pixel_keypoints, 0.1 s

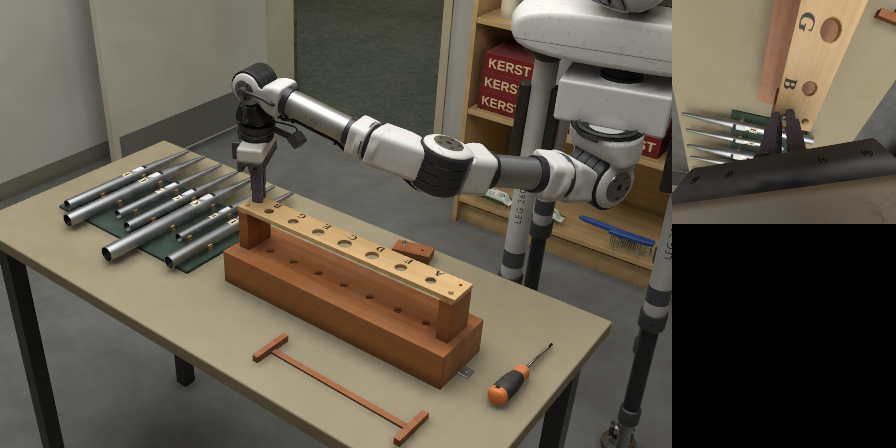R -148 -57 1582, -2 86 51, -19 50 -85, 8. Base. Camera 933, 1 -86 -51

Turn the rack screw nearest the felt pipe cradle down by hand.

R421369500425446504420462496 B500500500
